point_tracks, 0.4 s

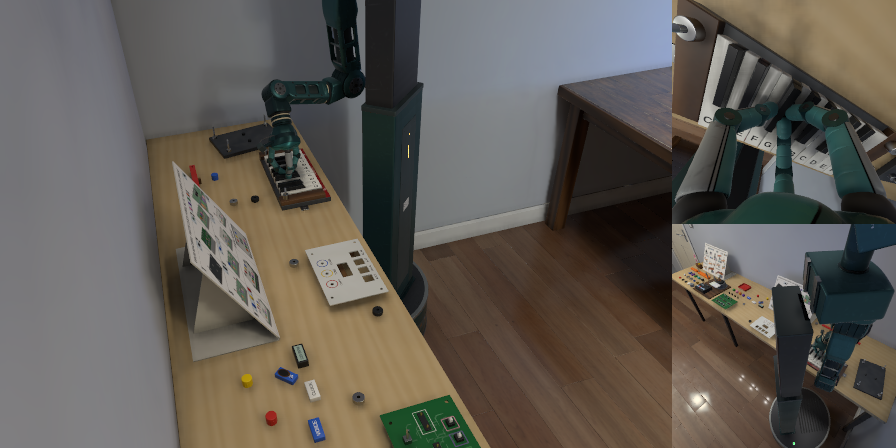R -152 -161 1805, 3 83 56, -31 -52 79, 9, tips 0 -17 152, 10 6 149, -9 5 150. Base. Camera 954, -3 -82 -58
0: (282.8, 135.7, 1.738)
1: (287.1, 173.2, 1.793)
2: (284.8, 169.0, 1.817)
3: (0.000, -0.017, 0.152)
4: (0.010, 0.006, 0.149)
5: (-0.009, 0.005, 0.150)
base: (0.000, 0.000, 0.000)

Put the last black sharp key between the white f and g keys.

0: (282.6, 135.9, 1.737)
1: (287.0, 173.6, 1.791)
2: (284.5, 169.0, 1.817)
3: (0.000, -0.018, 0.152)
4: (0.012, 0.007, 0.150)
5: (-0.011, 0.007, 0.150)
